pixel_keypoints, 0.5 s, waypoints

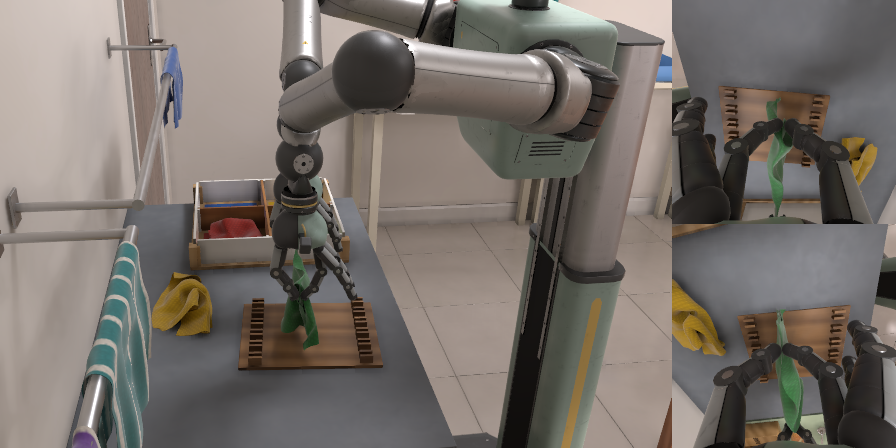R -74 31 1391, -3 90 43, 100 0 5, 0, tips 0 -12 145, 23 77 145, 0 5 146, -23 78 145. L -62 114 1227, -1 94 34, -100 1 -8, 1, tips 0 10 146, 23 -88 140, 0 -9 148, -23 -88 140. Base. Camera 800, 3 -90 -44

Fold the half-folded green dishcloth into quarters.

R442430495438516495448516495t500509496i500501500m500488494r500500500 L442492493437590494446591494t500493497i500499500m500510496r500500500
